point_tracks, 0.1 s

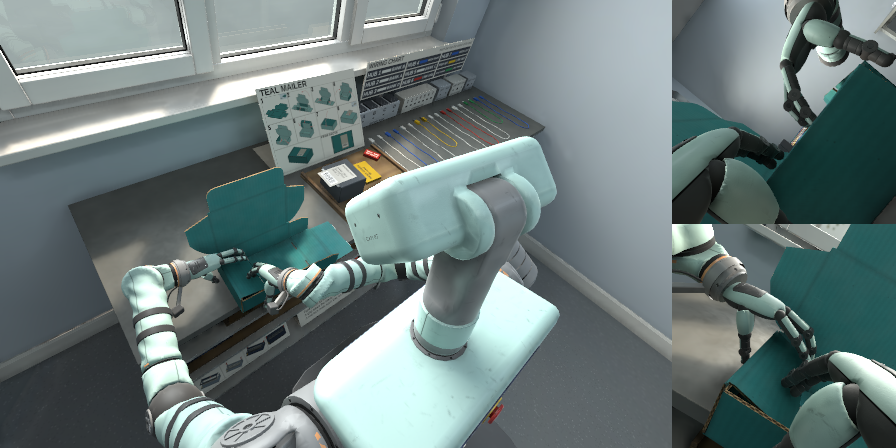R -194 165 829, -48 62 63, -53 -77 36, 76, tips 13 -5 105, 18 83 105, 3 84 105. L -282 118 872, 34 24 91, -74 66 10, 81, tips 12 11 103, 18 -89 104, 4 -90 106. Base. Camera 1537, 14 -65 -75
0: (275.1, 262.9, 0.754)
1: (266.4, 305.2, 0.811)
2: (249.5, 273.0, 0.846)
3: (0.013, -0.005, 0.105)
4: (0.018, 0.083, 0.105)
5: (0.003, 0.084, 0.105)
10: (195.7, 261.7, 0.763)
11: (215.0, 279.9, 0.878)
12: (242.0, 255.3, 0.867)
13: (0.012, 0.011, 0.103)
14: (0.018, -0.089, 0.104)
15: (0.004, -0.090, 0.106)
base: (0.000, 0.000, 0.000)

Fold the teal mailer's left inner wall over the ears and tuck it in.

0: (274.9, 263.0, 0.754)
1: (266.3, 305.3, 0.812)
2: (249.5, 273.3, 0.846)
3: (0.012, -0.006, 0.105)
5: (0.003, 0.082, 0.105)
10: (195.4, 261.7, 0.762)
11: (214.8, 279.9, 0.876)
12: (241.8, 255.2, 0.866)
13: (0.013, 0.011, 0.104)
14: (0.018, -0.089, 0.105)
